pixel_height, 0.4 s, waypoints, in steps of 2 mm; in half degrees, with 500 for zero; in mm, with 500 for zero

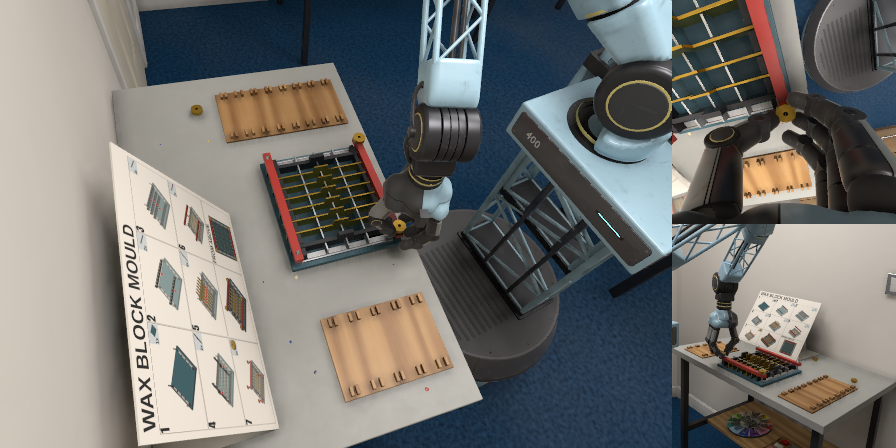R 209 744 437, 1 100 0, 100 -1 1, 14, tips 0 -17 175, 30 12 176, 0 20 178, -30 8 175. Camera 1610, 10 86 51, 99 -11 0

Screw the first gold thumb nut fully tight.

R397228434500556500486t500511495i500498500m500491497r500501500
